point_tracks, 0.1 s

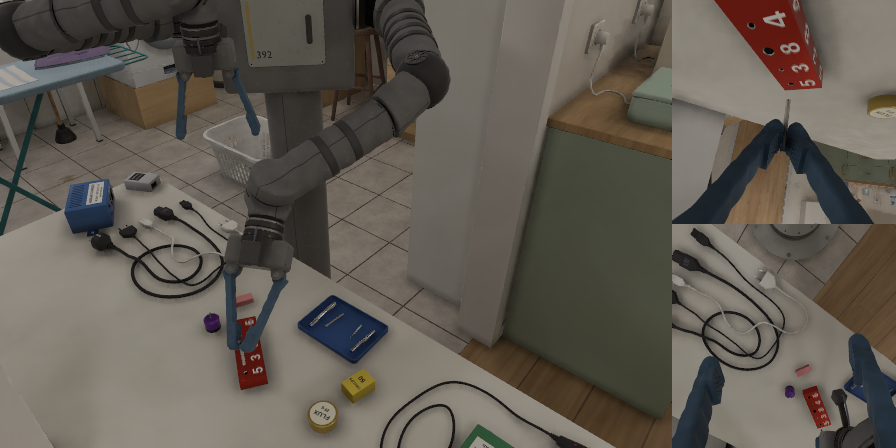R -221 -178 955, 3 82 58, 100 -6 3, 124. L -144 182 774, -16 96 -23, 97 11 -20, 3. Camera 677, -3 -82 -58
0: (206.0, 65.1, 0.885)
1: (179.0, 130.6, 0.953)
2: (255.7, 126.5, 0.957)
10: (256.2, 264.9, 0.802)
11: (248.1, 343.1, 0.772)
12: (233.8, 340.6, 0.777)

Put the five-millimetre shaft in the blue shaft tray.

0: (206.0, 65.1, 0.885)
1: (179.0, 130.6, 0.953)
2: (255.8, 126.5, 0.957)
10: (260.6, 258.2, 0.794)
11: (255.7, 336.8, 0.775)
12: (242.9, 335.1, 0.777)
